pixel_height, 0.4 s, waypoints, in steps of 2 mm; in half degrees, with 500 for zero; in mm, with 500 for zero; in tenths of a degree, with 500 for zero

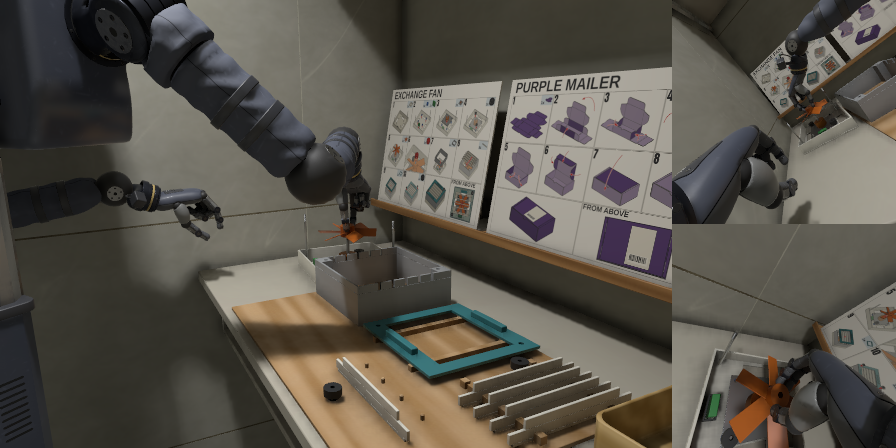R 19 270 1208, 1 100 0, 18 0 98, 25, tips 14 26 124, 24 66 125, 6 65 125, -10 42 56, -22 42 51. L -288 260 1144, 46 85 26, -74 53 -42, 12, tips 15 -28 124, 15 -65 125, 6 -44 74, -10 -40 66, -21 -40 59. Base. Camera 1189, -1 22 98, 100 3 0

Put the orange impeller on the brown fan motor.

R347227454495503501485t502517495i499491497m500493497r500500500l501499501 L211228464500500500499t500499500i500500500m500500500r500500500l500500500 B500500500
